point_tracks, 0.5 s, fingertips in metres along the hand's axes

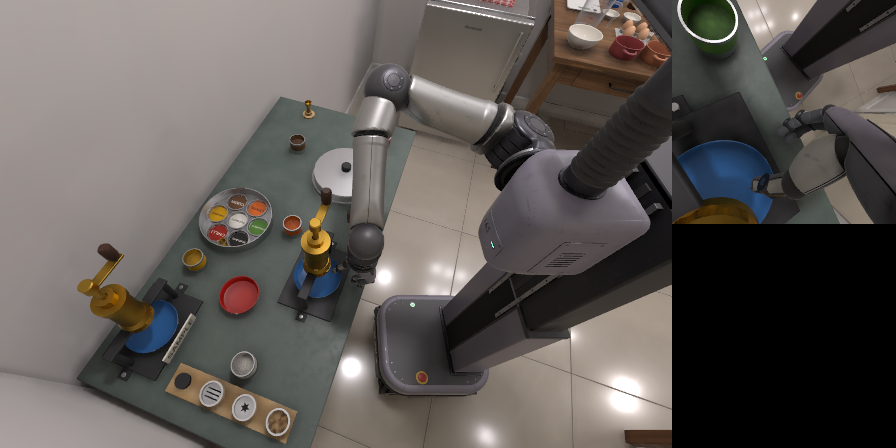R 26 124 801, -61 37 70, 79 38 49, 52, tips 12 7 105, 20 72 106, 5 73 106, -8 34 56. Base. Camera 1652, 3 -54 -84
0: (380.6, 259.3, 0.718)
1: (334.1, 268.9, 0.784)
2: (356.9, 277.8, 0.819)
3 thumb: (0.012, 0.007, 0.105)
4 index: (0.020, 0.072, 0.106)
5 middle: (0.005, 0.073, 0.106)
6 ring: (-0.008, 0.034, 0.056)
base: (0.000, 0.000, 0.000)

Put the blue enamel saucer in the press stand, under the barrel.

0: (409.2, 244.4, 0.653)
1: (354.8, 255.7, 0.718)
2: (380.7, 266.9, 0.757)
3 thumb: (0.013, 0.003, 0.105)
4 index: (0.020, 0.076, 0.105)
5 middle: (0.005, 0.076, 0.105)
